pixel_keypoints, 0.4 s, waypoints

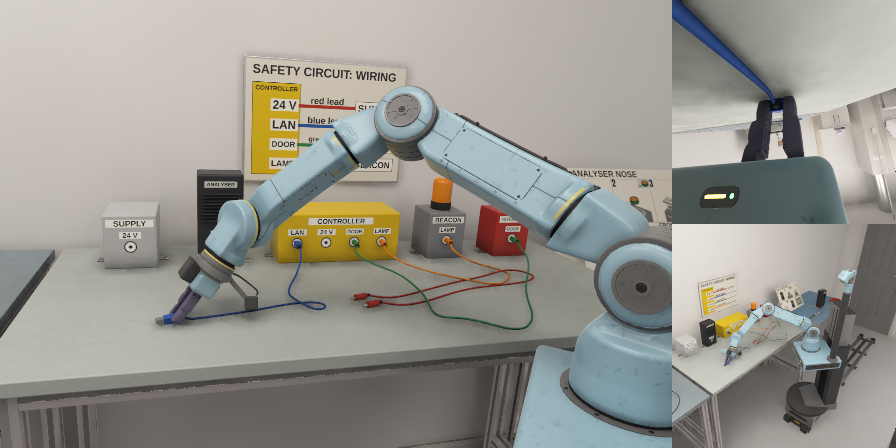R -270 157 902, -58 81 -5, 42 25 -87, 14. Base. Camera 1230, 6 -97 -25

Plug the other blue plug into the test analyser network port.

R390513503349590512348597520 B500500500
